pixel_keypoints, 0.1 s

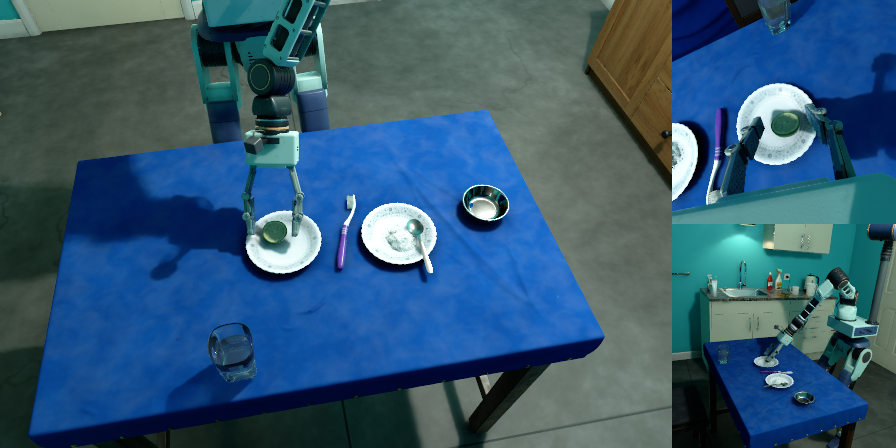R -124 2 988, -2 96 27, -100 -3 2, 74. Camera 1609, -1 -59 -81

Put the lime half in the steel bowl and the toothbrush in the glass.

R436412504460503504413501504
